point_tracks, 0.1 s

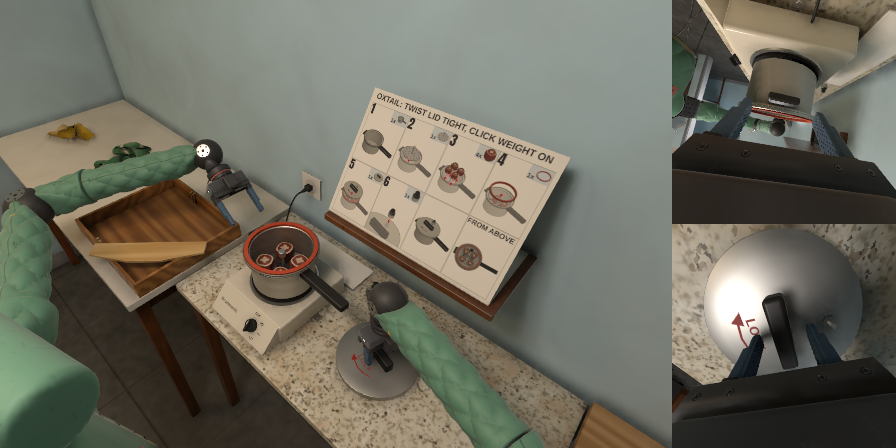R 110 324 992, -1 75 66, 86 -33 40, 61. L -257 -28 1130, 55 83 -6, 73 -45 52, 85. Camera 1716, 1 -75 -66
0: (383.2, 324.5, 0.913)
1: (365.5, 359.9, 0.976)
2: (391.6, 345.1, 1.008)
10: (222.6, 178.7, 1.138)
11: (260.2, 205.6, 1.158)
12: (229.2, 221.4, 1.103)

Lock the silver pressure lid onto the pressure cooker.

0: (382.1, 323.6, 0.917)
1: (364.5, 358.8, 0.980)
2: (390.5, 344.1, 1.012)
10: (222.5, 178.8, 1.138)
11: (260.2, 205.7, 1.158)
12: (229.2, 221.5, 1.103)
